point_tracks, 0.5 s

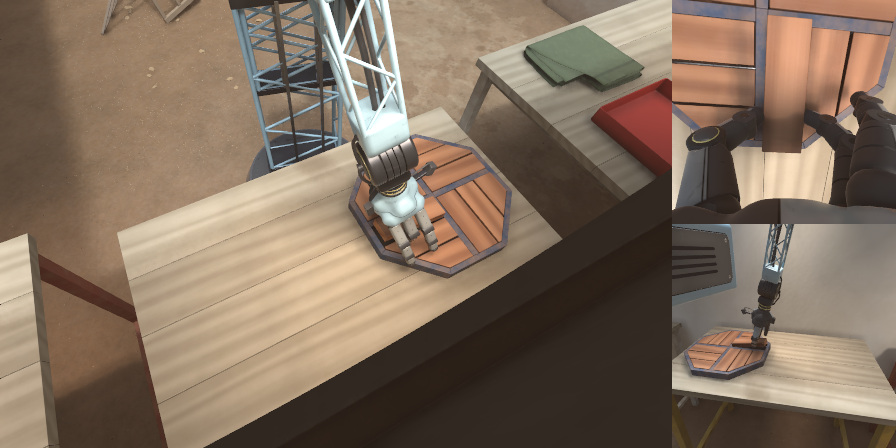R 147 -9 823, 23 38 90, 48 76 -44, 49, tips 0 -38 175, 30 95 177, 0 35 177, -30 95 176. Base. Camera 1586, 1 -48 -88
0: (392.9, 196.4, 0.715)
1: (389.1, 208.4, 0.838)
2: (405.3, 230.3, 0.807)
3: (0.000, -0.038, 0.175)
4: (0.030, 0.095, 0.177)
5: (0.000, 0.035, 0.177)
6: (-0.030, 0.095, 0.176)
base: (0.000, 0.000, 0.000)

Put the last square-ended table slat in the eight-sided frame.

0: (392.1, 198.9, 0.725)
1: (390.2, 212.7, 0.845)
2: (402.7, 229.8, 0.821)
3: (0.000, -0.011, 0.168)
5: (0.000, -0.004, 0.162)
